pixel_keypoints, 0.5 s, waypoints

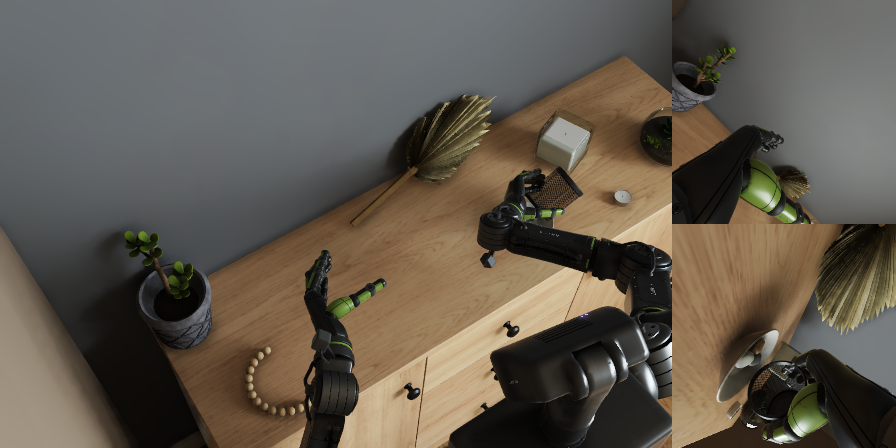R 467 -56 1841, 93 -8 35, -32 -63 71, 74, tips 15 2 125, 21 92 127, 5 91 126, -12 91 122, -28 93 108. L 26 80 1418, 58 -69 42, 79 36 -50, 96, tips 15 12 123, 21 -106 124, 4 -106 125, -13 -107 122, -28 -104 102. Camera 2373, -3 -57 -82

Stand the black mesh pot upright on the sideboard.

R671451488722472500703441495t501533498i500491502m500482498r500500500l500501500 L472647500542589500488550500
